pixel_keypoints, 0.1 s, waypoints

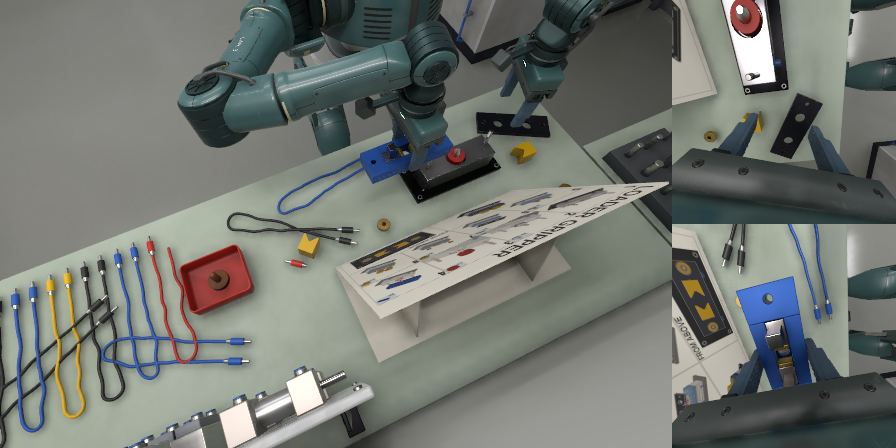R 131 -136 638, 4 41 91, -40 -83 39, 56. L 361 -242 704, 3 41 91, -6 -91 41, 71. Base. Camera 667, -4 -41 -91

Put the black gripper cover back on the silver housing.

R612303504605395507586357500 L714245543680293536687342538 B500500500
